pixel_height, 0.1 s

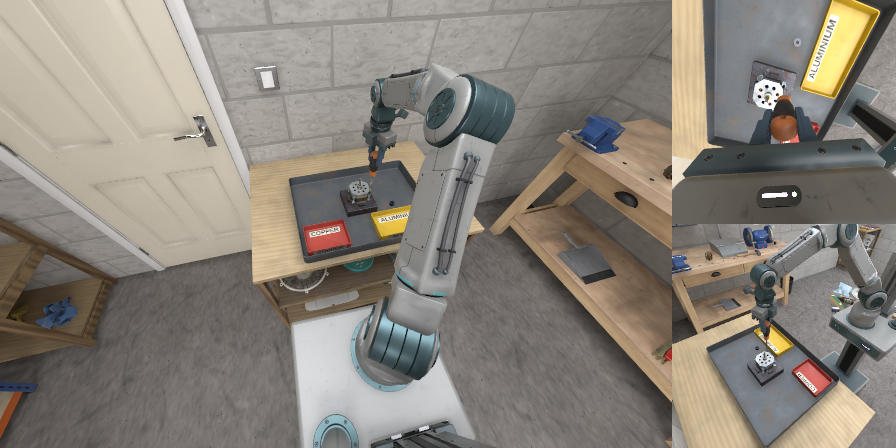R 140 495 671, 0 100 0, 58 0 -82, 31. Base. Camera 757, 0 79 61, 100 0 0

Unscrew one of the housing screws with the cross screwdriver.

R374159260499459501469 B500500500
